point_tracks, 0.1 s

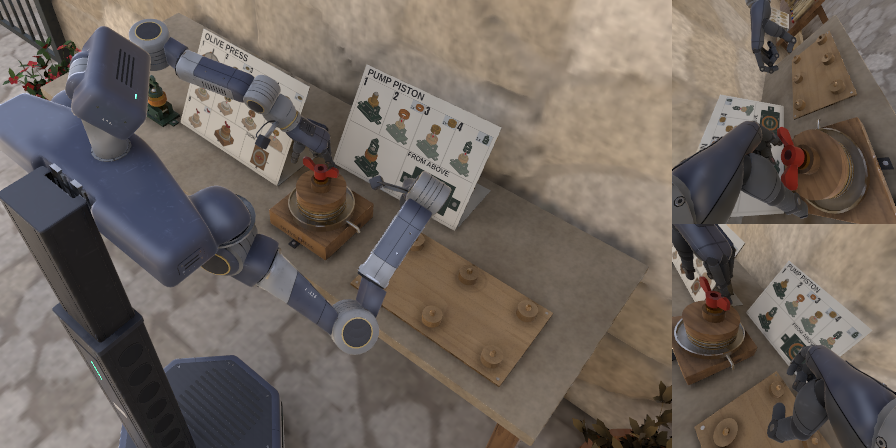R 153 -22 1483, -17 61 77, 19 -75 64, 28, tips 16 17 106, 16 77 108, 6 44 74, -10 40 66, -22 39 59. L -53 -151 1595, 4 51 86, -97 -20 16, 62, tips 15 7 125, 14 -96 126, 6 -43 74, -10 -40 66, -21 -40 59. Base. Camera 1315, 0 -65 -76
0: (414.8, 178.9, 1.390)
1: (399.6, 221.0, 1.467)
2: (402.2, 205.8, 1.498)
3: (0.016, 0.017, 0.106)
4: (0.016, 0.077, 0.108)
5: (0.006, 0.044, 0.074)
6: (-0.010, 0.040, 0.066)
7: (-0.022, 0.039, 0.059)
10: (310.4, 132.0, 1.491)
11: (298.0, 159.5, 1.601)
12: (329.5, 165.4, 1.588)
13: (0.015, 0.007, 0.125)
14: (0.014, -0.096, 0.126)
15: (0.006, -0.043, 0.074)
16: (-0.010, -0.040, 0.066)
17: (-0.021, -0.040, 0.059)
base: (0.000, 0.000, 0.000)

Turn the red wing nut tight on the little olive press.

0: (414.8, 178.9, 1.389)
1: (399.6, 221.1, 1.467)
2: (402.2, 205.7, 1.497)
3: (0.016, 0.017, 0.107)
4: (0.016, 0.076, 0.108)
6: (-0.010, 0.041, 0.066)
7: (-0.021, 0.039, 0.059)
10: (299.6, 140.7, 1.472)
11: (287.8, 167.9, 1.582)
12: (320.0, 174.0, 1.569)
13: (0.015, 0.006, 0.125)
14: (0.014, -0.101, 0.124)
15: (0.006, -0.043, 0.073)
16: (-0.010, -0.040, 0.065)
